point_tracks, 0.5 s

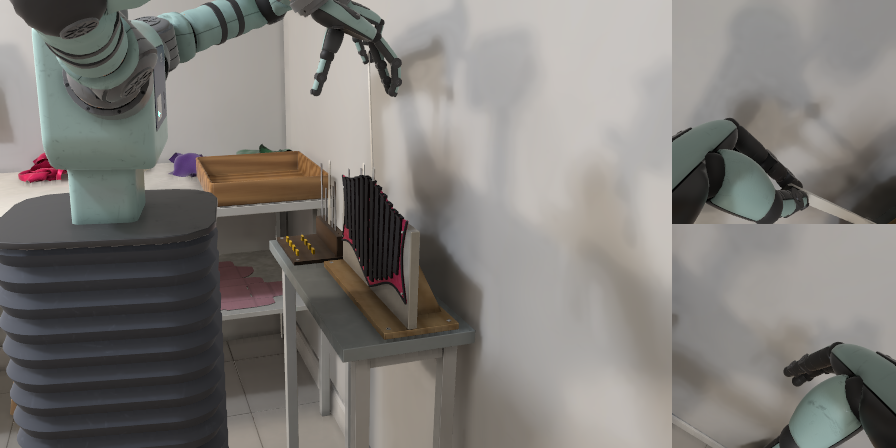R 24 -179 915, 0 96 30, 99 -4 14, 81, tips 13 -10 103, 18 89 104, 3 90 105. L 67 -328 1368, 9 94 33, -92 20 -34, 0, tips 13 -30 105, 14 -40 105, 5 -37 56. Base. Camera 581, 0 -96 -29
0: (353.7, -9.0, 0.880)
1: (315.1, 87.6, 0.908)
2: (390.4, 86.4, 0.922)
3: (0.013, -0.010, 0.103)
4: (0.018, 0.089, 0.104)
5: (0.003, 0.090, 0.105)
10: (364.8, -7.4, 1.329)
11: (364.7, 57.2, 1.365)
12: (373.8, 55.9, 1.372)
13: (0.013, -0.030, 0.105)
14: (0.014, -0.040, 0.105)
15: (0.005, -0.037, 0.056)
base: (0.000, 0.000, 0.000)

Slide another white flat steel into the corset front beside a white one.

0: (353.8, -9.0, 0.880)
1: (315.2, 87.6, 0.908)
2: (390.4, 86.4, 0.922)
10: (359.1, -6.4, 1.325)
11: (359.1, 58.3, 1.361)
12: (368.3, 57.1, 1.368)
13: (0.014, -0.037, 0.102)
14: (0.014, -0.038, 0.104)
